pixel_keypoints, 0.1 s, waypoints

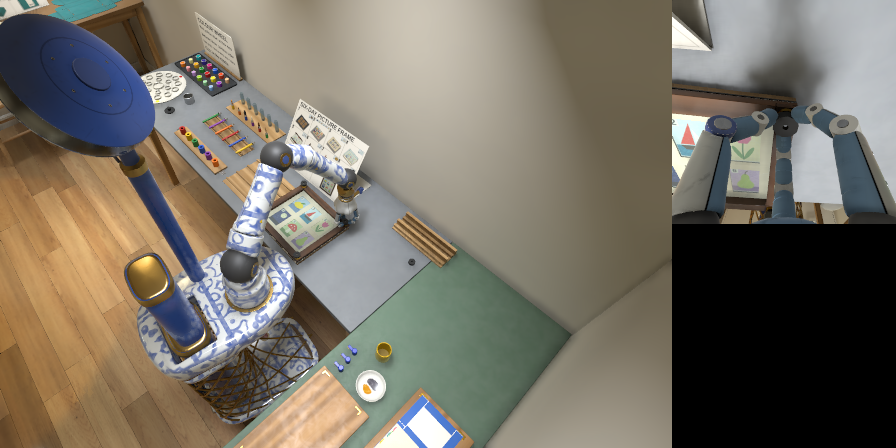R 36 -13 1635, -1 59 81, 31 77 -56, 19, tips 0 -16 145, 17 8 146, -16 9 146. Base. Camera 2186, 0 -59 -81

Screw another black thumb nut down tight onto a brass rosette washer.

R509466500505487502510501498t500498500i502501500m498502500 B499500500
